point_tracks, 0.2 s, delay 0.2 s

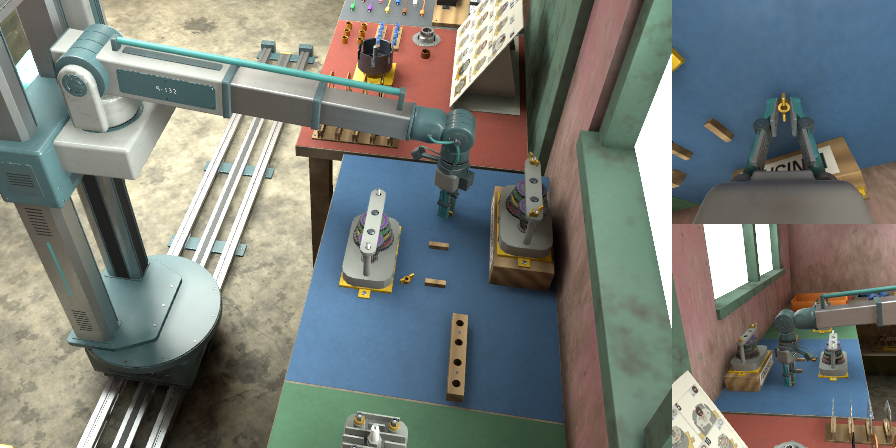R 258 -35 1594, 0 70 71, 61 -57 56, 15. Camera 1134, 0 -70 -72
0: (451.7, 168.9, 1.508)
1: (441.7, 212.1, 1.584)
2: (449.5, 203.7, 1.603)

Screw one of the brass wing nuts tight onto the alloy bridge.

0: (451.2, 161.2, 1.491)
1: (442.2, 204.1, 1.569)
2: (447.9, 198.0, 1.584)
